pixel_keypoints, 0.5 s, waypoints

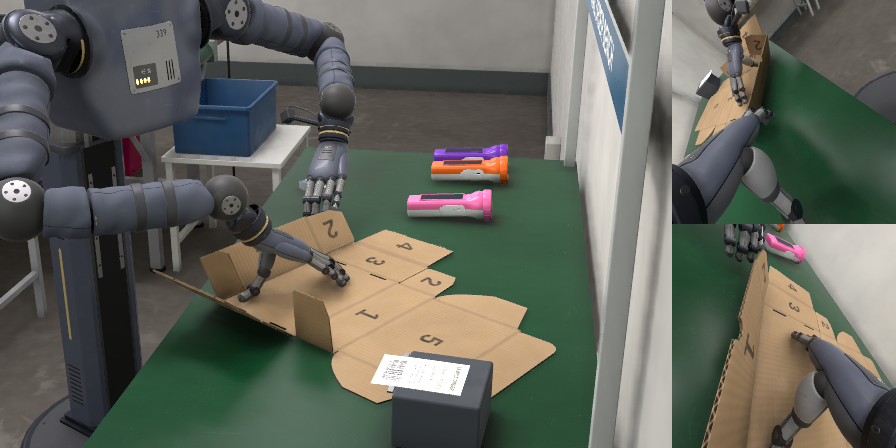R -81 118 1654, 2 93 36, 90 -17 39, 96, tips 5 -36 105, 29 137 104, 1 148 106, -14 134 107, -37 122 87. L -26 -25 1931, 6 92 39, 25 -39 88, 96, tips 15 37 106, 21 -129 107, 4 -130 108, -15 -133 103, -31 -126 82. Base. Camera 1478, -1 -93 -37

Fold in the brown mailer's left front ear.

R448516504418623505480603506t510500502i504498502m509494506r508490507l500500500 L482405495493469499476508501t500500500i500499499m500499500r502502502l500497494 B500500499
